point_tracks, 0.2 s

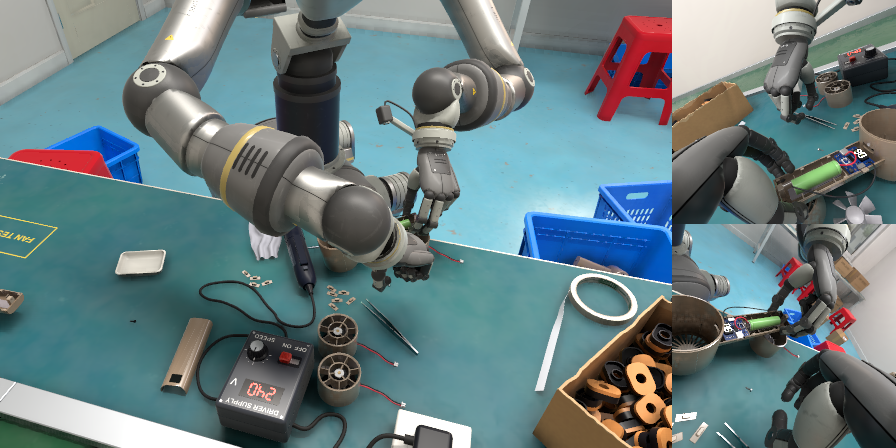R 80 81 698, -2 76 65, 73 -43 52, 4, tips 15 27 90, 15 51 92, 5 36 62, -8 34 55, -18 33 50. L 120 -4 777, -27 80 54, -26 -60 76, 27, tips 13 -18 104, 20 -58 105, 6 -57 106, -8 -36 47, -19 -35 43. Camera 1316, 2 -76 -65
0: (401.2, 215.5, 0.619)
1: (386.3, 285.0, 0.691)
2: (397.7, 276.7, 0.704)
3: (0.015, 0.027, 0.090)
4: (0.015, 0.051, 0.092)
5: (0.005, 0.036, 0.062)
6: (-0.008, 0.034, 0.055)
7: (-0.018, 0.033, 0.050)
10: (441.1, 153.5, 0.712)
11: (406.0, 211.5, 0.795)
12: (417.3, 229.5, 0.759)
13: (0.013, -0.018, 0.104)
14: (0.020, -0.058, 0.105)
15: (0.006, -0.057, 0.106)
16: (-0.008, -0.036, 0.047)
17: (-0.019, -0.035, 0.043)

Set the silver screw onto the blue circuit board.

0: (399.5, 214.2, 0.640)
1: (385.9, 282.2, 0.712)
2: (395.8, 273.5, 0.725)
3: (0.015, 0.028, 0.090)
4: (0.015, 0.050, 0.091)
6: (-0.009, 0.034, 0.055)
7: (-0.017, 0.033, 0.049)
10: (441.0, 153.8, 0.712)
11: (407.7, 214.5, 0.789)
12: (415.3, 226.7, 0.765)
13: (0.014, -0.034, 0.100)
14: (0.019, -0.051, 0.103)
15: (0.005, -0.047, 0.102)
17: (-0.018, -0.034, 0.043)
